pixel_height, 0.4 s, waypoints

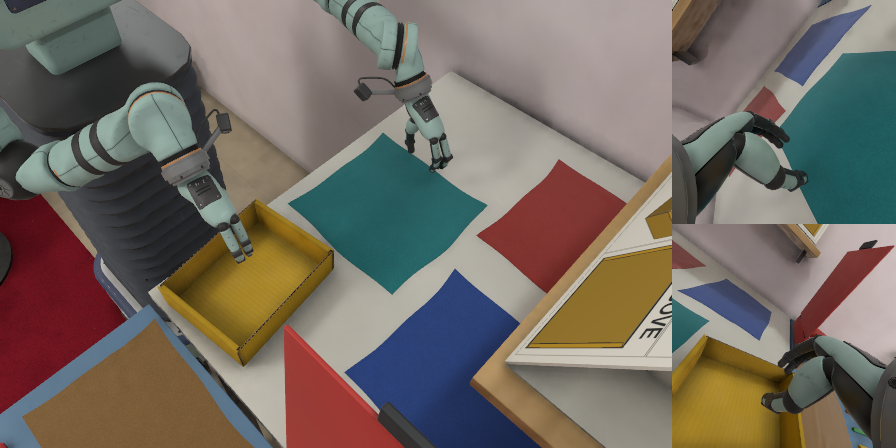R -151 644 433, 18 98 -7, 48 -15 -87, 40, tips 13 13 104, 18 66 105, 3 66 105. L 150 717 661, 1 100 -1, -65 2 76, 45, tips 13 -11 105, 18 -68 106, 4 -68 105. Base. Camera 780, -1 81 58, 100 1 0

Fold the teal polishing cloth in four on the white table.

R228239122506493520499t500500500i500500500m500499500 L422156063500500500501t500500500i500500500m500500501 B500500500
